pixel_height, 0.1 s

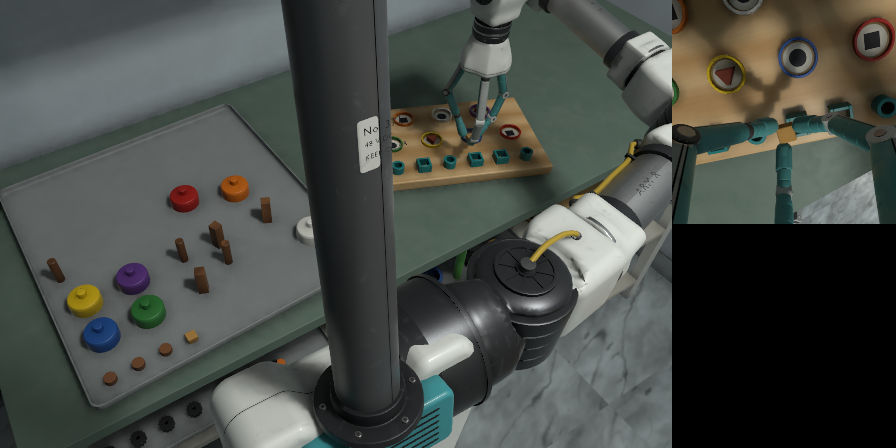R 246 754 910, 0 100 -1, 83 0 -56, 16, tips 0 -13 200, 13 8 199, -14 8 199. Base. Camera 836, 0 74 67, 100 0 0

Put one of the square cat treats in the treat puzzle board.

R496120077501505499485t500503499i497498499m502498499 B500500500
